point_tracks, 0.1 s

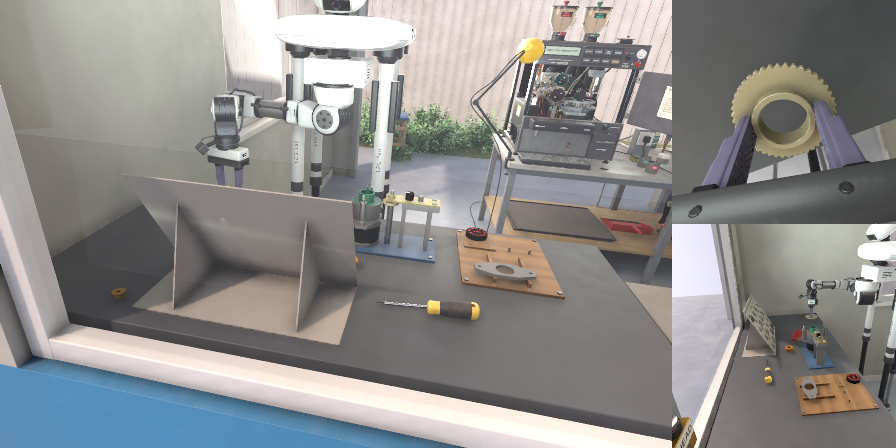R -309 -107 1207, -4 90 42, -91 -21 36, 50. Base. Camera 517, 4 -90 -43
0: (226.6, 146.2, 1.156)
1: (239.3, 188.8, 1.195)
2: (219.7, 184.4, 1.220)
base: (0.000, 0.000, 0.000)

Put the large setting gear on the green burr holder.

0: (242.0, 141.6, 1.131)
1: (252.0, 184.7, 1.173)
2: (236.6, 181.4, 1.192)
